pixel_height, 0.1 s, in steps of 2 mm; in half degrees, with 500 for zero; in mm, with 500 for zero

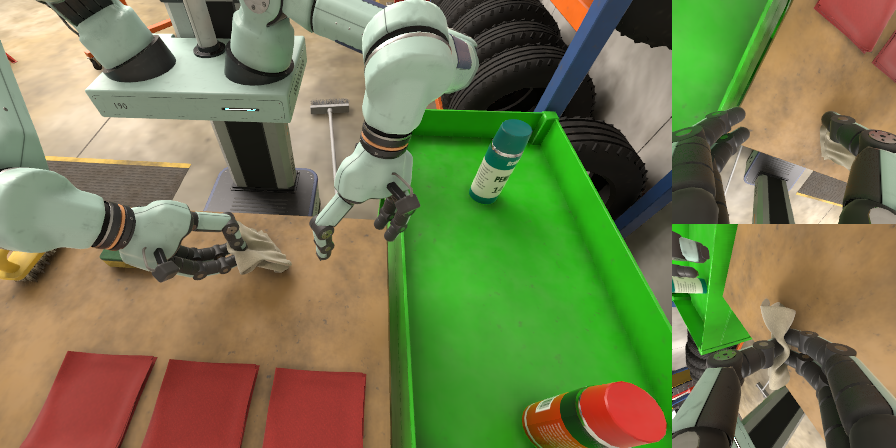R -189 471 301, 52 79 32, -68 61 -41, 0, tips 0 -11 176, 15 7 177, -15 7 178. L 27 438 302, -15 98 -10, -85 -18 -49, 100, tips 0 62 177, 15 -60 178, -15 -60 178. Camera 1345, -2 80 60, 100 2 0

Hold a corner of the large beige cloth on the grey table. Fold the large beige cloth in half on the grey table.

R223258429500500500500t500527485i500480489m500478489 L356236454500500500501t500500500i500500500m500500500
